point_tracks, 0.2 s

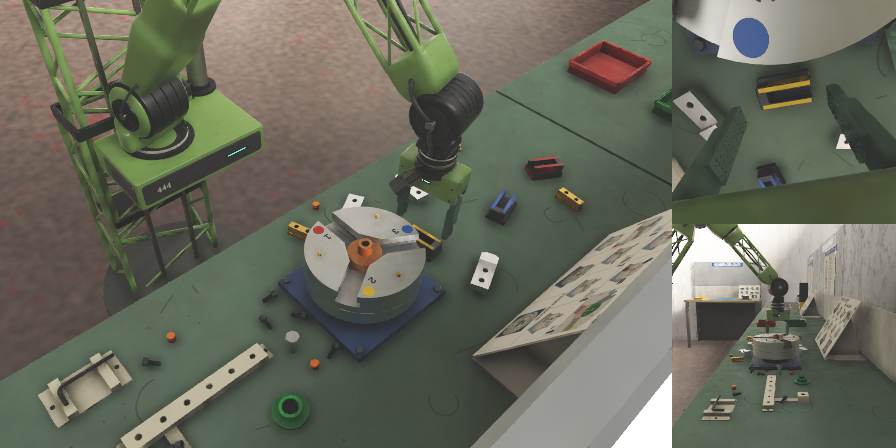R 159 -5 1069, -3 69 72, -80 -45 40, 83. Base. Camera 838, 2 -70 -72
0: (433.2, 169.4, 0.983)
1: (448.0, 233.1, 1.048)
2: (399.2, 207.4, 1.090)
base: (0.000, 0.000, 0.000)

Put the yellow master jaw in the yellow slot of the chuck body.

0: (433.9, 174.5, 0.999)
1: (448.0, 238.3, 1.061)
2: (402.2, 210.9, 1.107)
